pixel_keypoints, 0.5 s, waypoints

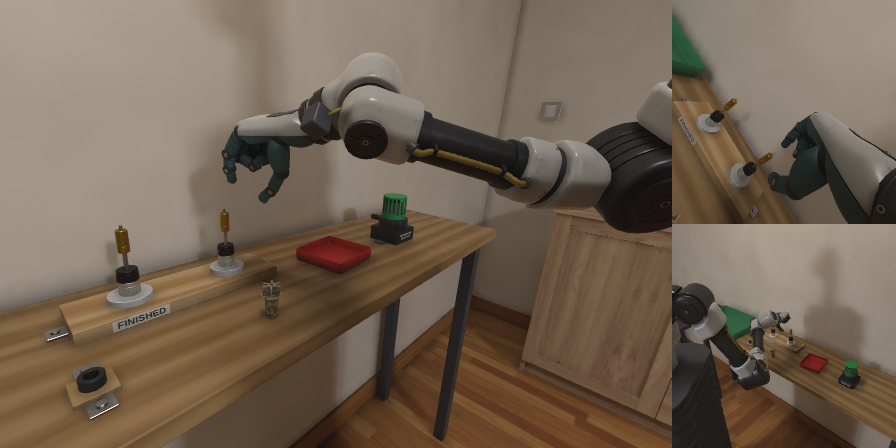R -131 -58 485, -40 73 55, -86 -51 6, 25, tips 15 19 124, 15 74 125, 6 44 74, -10 40 66, -21 39 59. Base. Camera 1068, 4 -96 -28

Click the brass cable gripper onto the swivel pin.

R456340443435457466411431459t500500500i500500500m500500500r500501500l500500500
